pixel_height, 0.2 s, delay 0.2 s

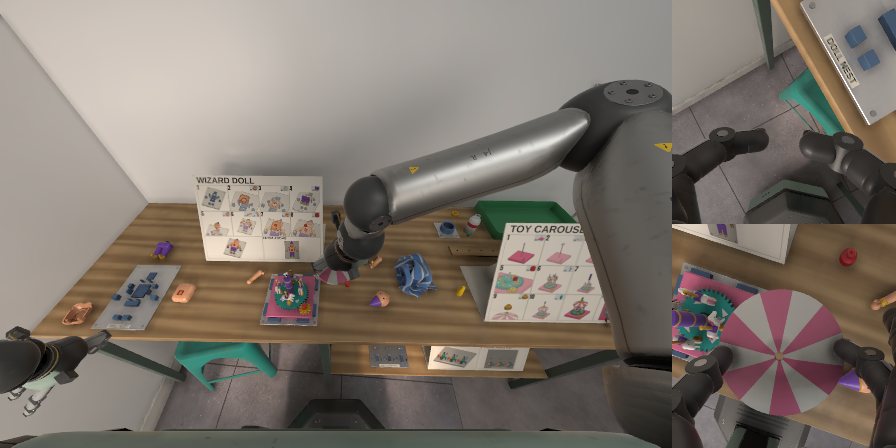R 2 490 333, -17 90 39, 93 1 37, 76, tips 0 -48 146, 23 78 145, 0 45 147, -23 78 145. L -596 604 141, -36 89 26, 58 -1 82, 20, tips 0 20 129, 23 -103 129, 0 -18 130, -23 -103 129. Base. Head 0 46. Camera 676, 0 72 69, 100 0 0

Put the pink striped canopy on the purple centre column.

R302277186500480501485t500532495i500501499m500455488r500500500 L084356072500500500501t500501500i500500501m500500500r500500500
